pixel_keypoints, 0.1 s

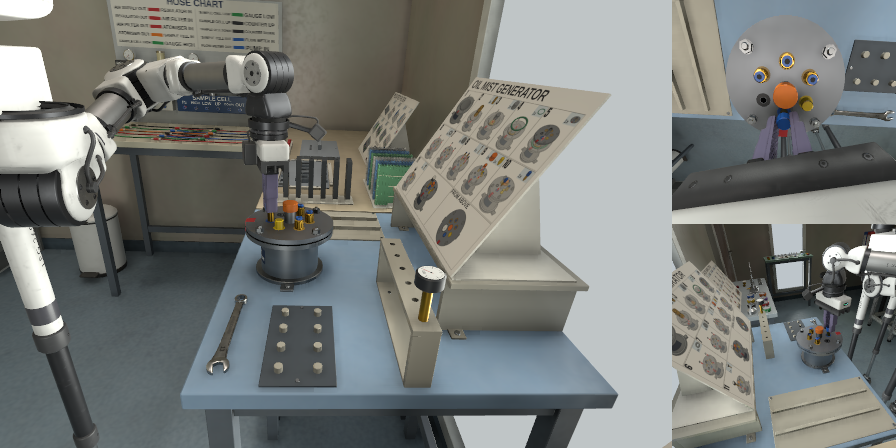R -121 -39 698, -6 91 40, 32 40 -86, 17. Camera 1237, 5 -92 -40

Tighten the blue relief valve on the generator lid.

R434370500434465489435471509
